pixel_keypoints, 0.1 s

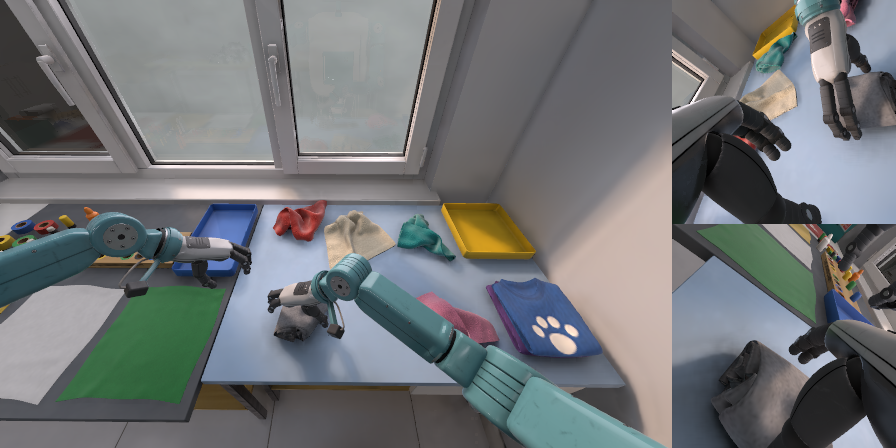R -92 223 590, -7 72 69, -96 -23 15, 96, tips 15 -21 118, 21 114 119, 4 116 120. L -244 118 556, 7 70 72, -86 40 -31, 60, tips 15 -9 124, 21 -84 125, 4 -84 125. Base. Head 0 43. Camera 1303, 0 -73 -68

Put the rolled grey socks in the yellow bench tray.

R459599509484648508439627508t500500500i500501500m500500500 L370525500t500500500i500500500m500500500 B500500500
